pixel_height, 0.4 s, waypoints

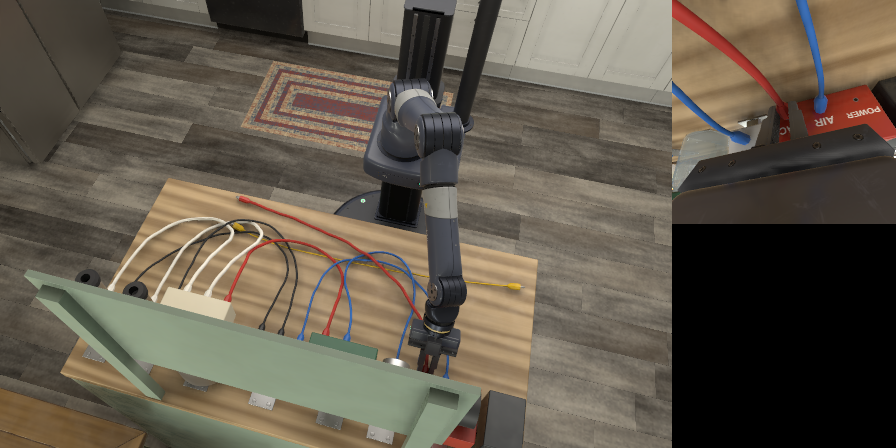R 198 1254 398, -15 84 -52, 97 1 -26, 16. Base. Camera 1288, -1 84 54, 100 1 0

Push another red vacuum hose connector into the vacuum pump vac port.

R423376034498500501484 B500500500
